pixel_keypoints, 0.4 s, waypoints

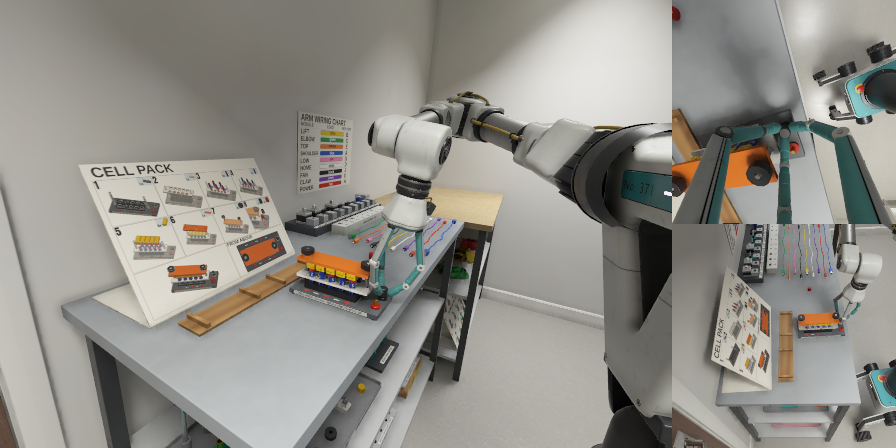R 97 132 616, -19 92 35, 20 38 -90, 13, tips 0 -12 199, 12 7 199, -10 7 199. Base. Camera 325, 5 -96 -27

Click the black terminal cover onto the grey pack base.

R561523506541591517550612489t500524490i463481481m535482481 B500501500
